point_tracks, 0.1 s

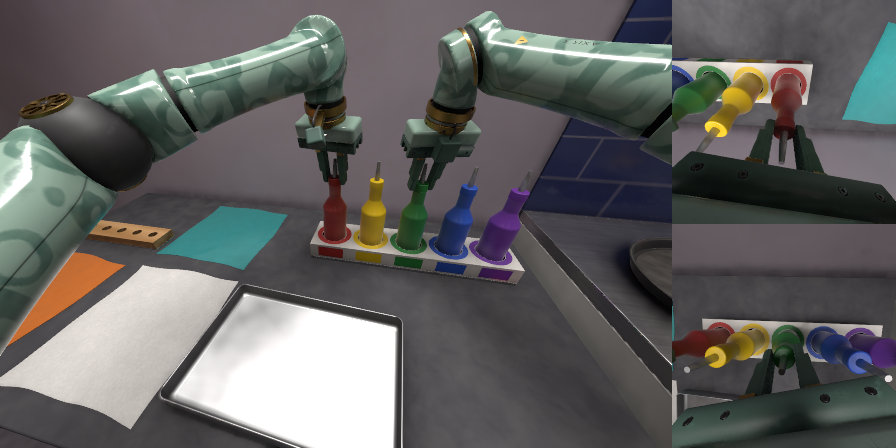R 173 -83 455, -2 65 76, 100 -4 5, 27. L -2 -101 477, 10 65 75, -92 -23 32, 27. Base. Camera 1235, 0 -83 -56
0: (442.9, 123.7, 0.364)
1: (408.9, 182.4, 0.454)
2: (431.5, 181.7, 0.456)
10: (326.5, 119.1, 0.387)
11: (324.0, 173.8, 0.484)
12: (344.2, 177.3, 0.469)
base: (0.000, 0.000, 0.000)

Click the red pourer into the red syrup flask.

0: (440.3, 130.0, 0.373)
1: (414.1, 186.5, 0.462)
2: (423.5, 186.3, 0.464)
10: (327.7, 124.9, 0.395)
11: (330.2, 179.1, 0.487)
12: (338.8, 180.6, 0.481)
